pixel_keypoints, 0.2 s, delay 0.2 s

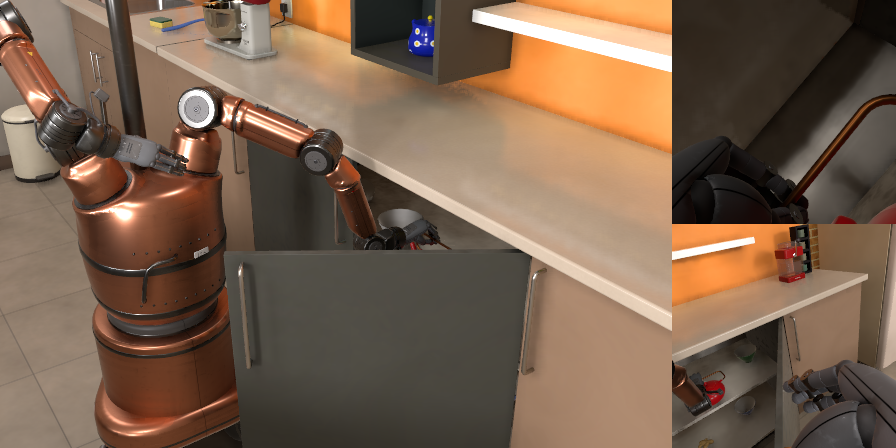R -352 -137 1550, 26 15 96, 92 27 -29, 81, tips 13 -10 103, 18 89 104, 3 90 105, -11 90 102. L 284 47 2169, 69 40 60, -55 83 9, 0, tips 12 -36 104, 17 -41 104, 3 -39 103, -11 -38 102. Camera 1685, -2 -89 -46

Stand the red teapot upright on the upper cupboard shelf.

R297376500 L580503511604532511608524511t503483493i499509496m501503498r500500501
